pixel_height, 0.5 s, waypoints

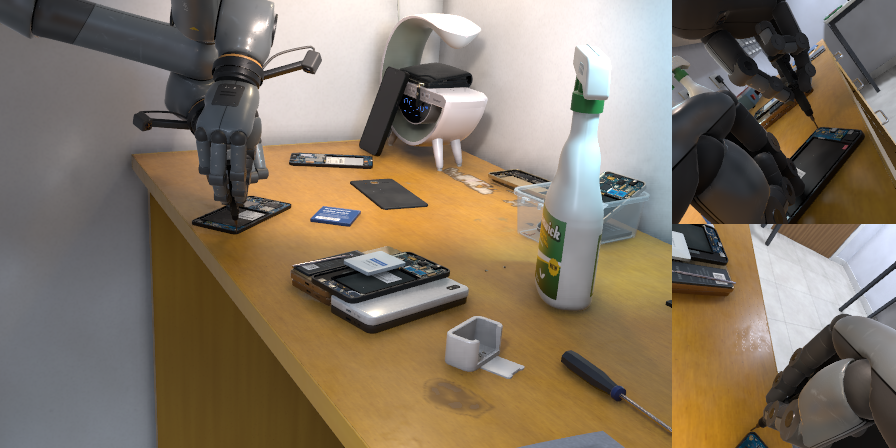R -113 317 1035, 0 100 1, -19 1 -98, 0, tips 20 41 122, 24 53 124, 6 57 125, -14 43 56. L -122 361 1130, 26 88 -39, -48 47 74, 0, tips 23 -44 81, 23 -41 121, 6 -44 75, -13 -40 67. Base. Camera 377, 1 32 95, 100 -4 0

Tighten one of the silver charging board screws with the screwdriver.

R236184067500500500500t497514494i500497499m500485492r500500500 L235206009501500500500t500500499i500504498m500500501r500500500 B500500500
